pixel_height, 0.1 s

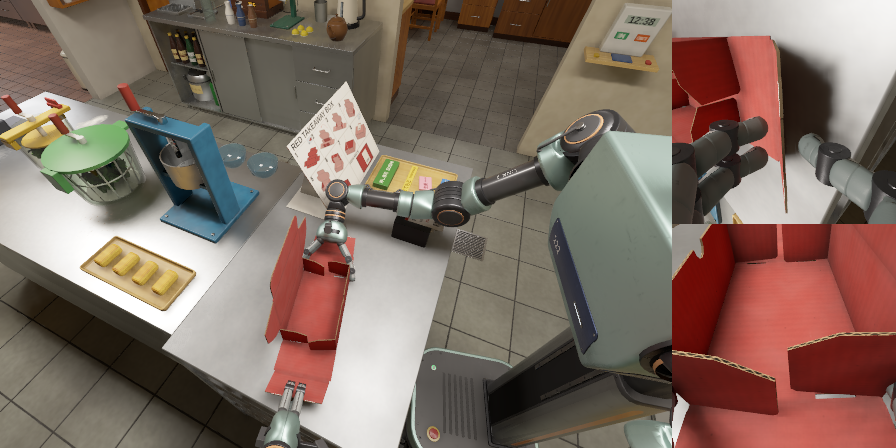R -38 771 473, -17 50 -85, -98 -1 19, 126, tips 0 -77 144, 12 80 143, -12 75 146. L -99 748 148, 4 71 71, -23 69 -68, 20, tips 0 19 145, 12 -19 146, -12 -18 146. Base. Camera 796, -1 76 65, 100 1 0

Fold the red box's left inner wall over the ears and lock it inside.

R325272023500500500496t500522506i500490504m500473507 L294395042500500500491t500496500i500503500m500503500 B500500500
